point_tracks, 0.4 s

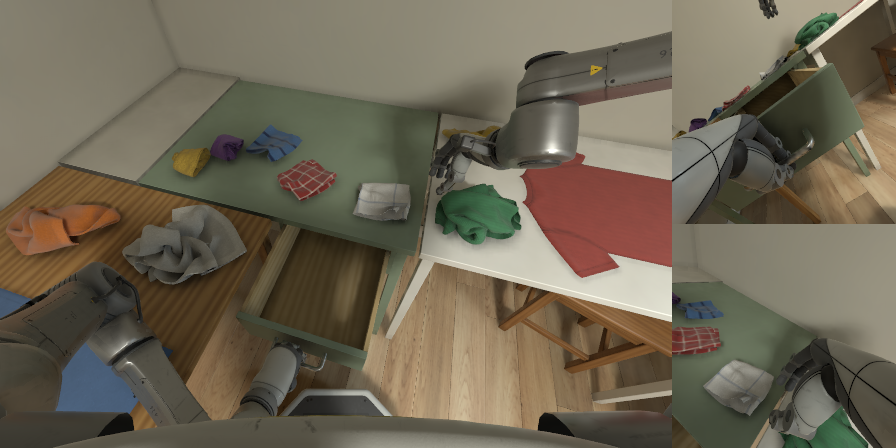R 220 -94 617, -26 56 79, 8 -80 59, 34, tips 14 25 134, 25 76 135, 7 76 135, -11 76 131. L -90 320 658, 7 38 92, -27 90 -35, 0, tips 19 -52 132, 26 -59 137, 6 -50 133, -11 -57 131. Base. Head 0 53. Camera 1394, 0 -59 -80
0: (474.1, 134.0, 0.522)
1: (439.8, 188.3, 0.601)
2: (436.6, 170.2, 0.633)
3: (0.014, 0.025, 0.134)
4: (0.025, 0.076, 0.135)
5: (0.007, 0.076, 0.135)
6: (-0.011, 0.076, 0.131)
10: (282.8, 368.1, 0.547)
11: (294.1, 368.3, 0.654)
12: (296.9, 358.9, 0.661)
13: (0.019, -0.052, 0.132)
14: (0.026, -0.059, 0.137)
15: (0.006, -0.050, 0.133)
16: (-0.011, -0.057, 0.131)
base: (0.000, 0.000, 0.000)
head: (0.000, 0.930)

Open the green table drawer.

0: (474.3, 133.9, 0.522)
1: (440.0, 188.2, 0.601)
2: (436.7, 170.1, 0.633)
3: (0.014, 0.026, 0.134)
5: (0.007, 0.077, 0.136)
6: (-0.011, 0.076, 0.132)
10: (276.6, 385.2, 0.529)
11: (289.3, 382.4, 0.636)
12: (292.3, 372.6, 0.643)
13: (0.025, -0.082, 0.114)
14: (0.019, -0.027, 0.120)
15: (0.006, -0.045, 0.129)
16: (-0.011, -0.056, 0.130)
head: (0.001, 0.931)
